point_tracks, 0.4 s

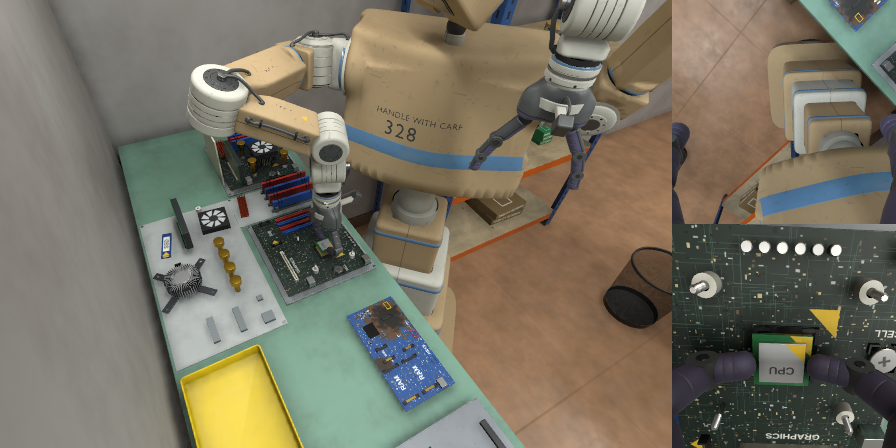R -25 53 932, -3 70 71, 47 64 -61, 31, tips 0 -25 130, 0 22 131. L 296 -82 613, -3 70 71, -96 -23 18, 126, tips 0 75 146, 0 -74 147. Base. Camera 719, 3 -70 -71
0: (325.5, 208.5, 0.847)
1: (319.9, 238.2, 0.948)
2: (329.6, 252.5, 0.916)
3: (0.000, -0.025, 0.130)
4: (0.000, 0.022, 0.131)
10: (556.7, 99.7, 0.528)
11: (476.0, 161.5, 0.626)
12: (573.4, 180.2, 0.599)
13: (0.000, 0.075, 0.146)
14: (0.000, -0.074, 0.147)
base: (0.000, 0.000, 0.000)

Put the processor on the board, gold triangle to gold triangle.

0: (324.5, 209.7, 0.845)
1: (320.8, 241.2, 0.941)
2: (327.7, 251.5, 0.919)
3: (0.000, -0.020, 0.128)
4: (0.000, 0.013, 0.127)
10: (556.7, 99.7, 0.527)
11: (475.9, 161.5, 0.626)
12: (573.3, 180.3, 0.599)
